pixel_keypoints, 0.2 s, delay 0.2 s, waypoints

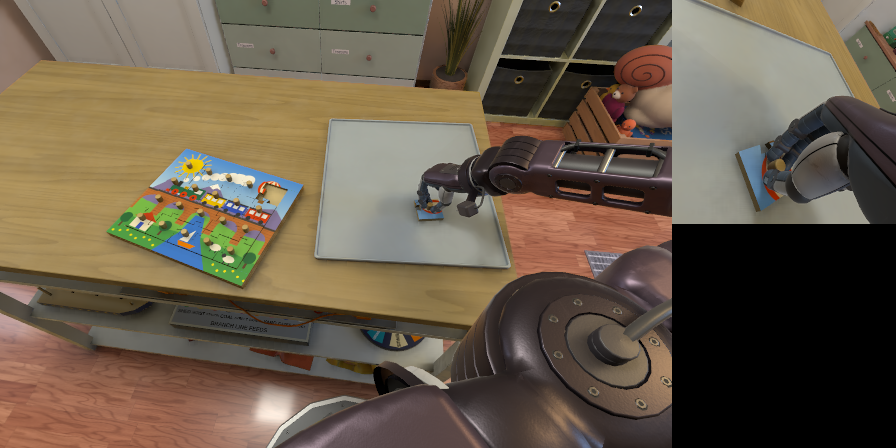R 184 -37 642, 0 57 82, -62 -65 45, 6, tips 13 29 104, 20 48 105, 5 48 105, -8 33 56, -18 33 49. Base. Head -34 55. Camera 530, 0 -57 -82

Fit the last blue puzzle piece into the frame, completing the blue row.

R611401494597474497590464493t500505498i500496499m500497499r500500497l501500498 B500500500 E503499
